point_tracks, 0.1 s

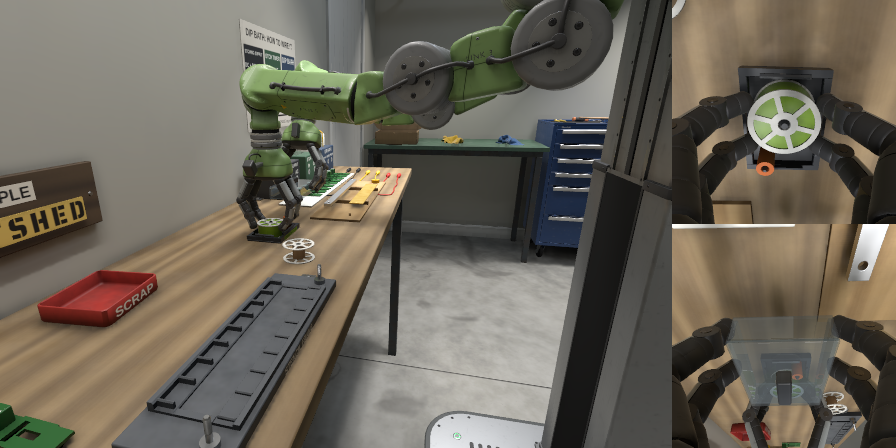R -92 -96 926, -8 100 -3, 96 7 -25, 67, tips 18 -42 146, 18 41 146, -18 41 146, -18 -42 146. L -132 -6 790, 1 95 30, -96 -7 25, 46, tips 19 31 146, 18 -31 146, -18 -29 146, -18 29 146. Base. Camera 267, -1 -95 -31
0: (301.2, 134.0, 0.930)
1: (280.3, 182.5, 0.937)
2: (314.1, 184.1, 0.916)
3: (0.018, -0.042, 0.146)
4: (0.018, 0.041, 0.146)
5: (-0.018, 0.041, 0.146)
6: (-0.018, -0.042, 0.146)
10: (266.7, 161.6, 0.754)
11: (255.8, 219.0, 0.799)
12: (285.6, 221.2, 0.782)
13: (0.019, 0.031, 0.146)
14: (0.018, -0.031, 0.146)
15: (-0.018, -0.029, 0.146)
16: (-0.018, 0.029, 0.146)
base: (0.000, 0.000, 0.000)

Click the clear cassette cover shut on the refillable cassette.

0: (301.2, 133.9, 0.930)
1: (283.1, 182.5, 0.936)
2: (311.1, 183.9, 0.917)
3: (0.018, -0.002, 0.134)
4: (0.018, -0.015, 0.123)
5: (-0.018, -0.015, 0.123)
6: (-0.018, 0.016, 0.121)
10: (265.9, 152.2, 0.743)
11: (249.4, 210.0, 0.792)
12: (290.9, 212.4, 0.776)
13: (0.019, 0.044, 0.146)
14: (0.018, -0.044, 0.146)
15: (-0.018, -0.043, 0.146)
16: (-0.018, 0.045, 0.146)
